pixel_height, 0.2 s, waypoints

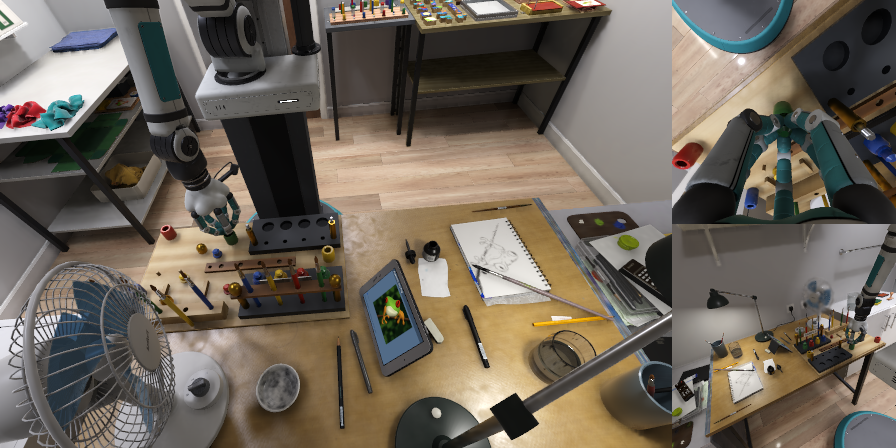R -334 598 520, 6 100 -3, 5 -3 -100, 11, tips 0 -13 146, 13 -4 146, 8 12 146, -8 11 146, -12 -4 146. Base. Camera 668, -5 76 65, 100 7 0

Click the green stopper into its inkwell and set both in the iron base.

R224226067500500500489t500520487i473509480m484477480r517477479l527509480 B500500500
